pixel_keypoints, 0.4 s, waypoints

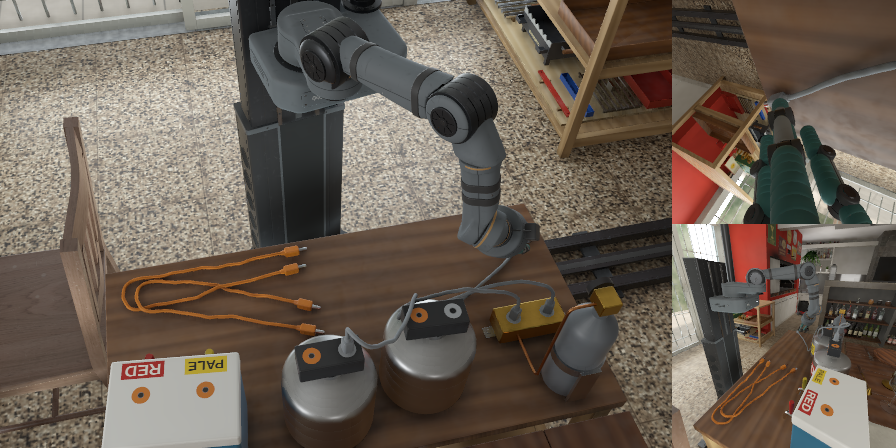R 395 30 1512, 46 9 88, -47 87 16, 31. Base. Camera 1265, 1 -63 -77

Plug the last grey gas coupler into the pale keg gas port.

R659525522686503512673532519 B500500500
